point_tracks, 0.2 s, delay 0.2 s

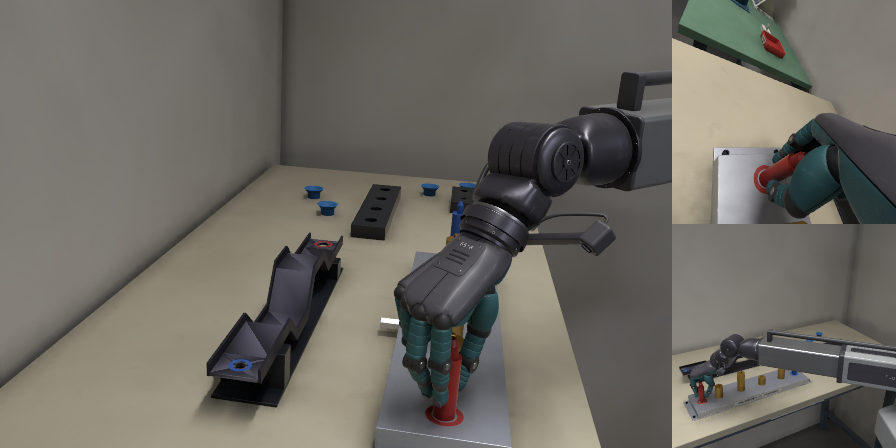R 101 147 632, -7 95 29, -77 14 -63, 16, tips 15 29 122, 24 62 123, 7 59 124, -7 29 65, -17 31 57. Base. Camera 1214, 4 -95 -32
0: (459.8, 260.5, 0.597)
1: (456.5, 376.4, 0.643)
2: (430.3, 387.5, 0.620)
3: (0.015, 0.029, 0.122)
4: (0.024, 0.062, 0.123)
5: (0.007, 0.059, 0.124)
6: (-0.007, 0.029, 0.065)
7: (-0.017, 0.031, 0.057)
base: (0.000, 0.000, 0.000)

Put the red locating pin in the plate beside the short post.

0: (465.3, 221.1, 0.585)
1: (469.1, 339.2, 0.638)
2: (426.4, 355.4, 0.602)
3: (0.015, 0.019, 0.121)
4: (0.024, 0.077, 0.123)
5: (0.007, 0.075, 0.123)
6: (-0.009, 0.031, 0.074)
7: (-0.017, 0.031, 0.066)
